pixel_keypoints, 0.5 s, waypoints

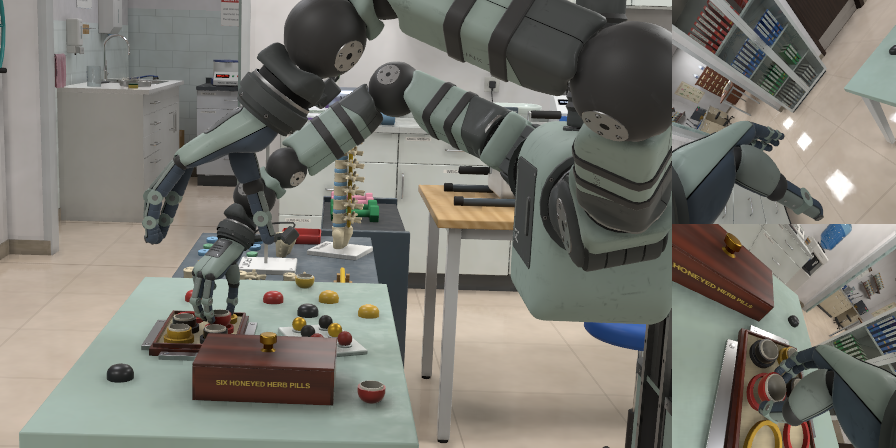R -190 142 1541, -2 98 19, -63 14 -76, 34, tips 13 14 105, 20 61 106, 5 60 105, -9 36 47. L -110 7 861, -3 98 19, 100 4 -3, 81, tips 13 10 103, 18 -89 104, 3 -89 105, -11 -90 102. Base. Camera 482, 3 -98 -19

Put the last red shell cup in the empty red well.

R383529501398629505366643497t500491500i500511500m500511500r500498505 L378310500433513500322507500 B501500500
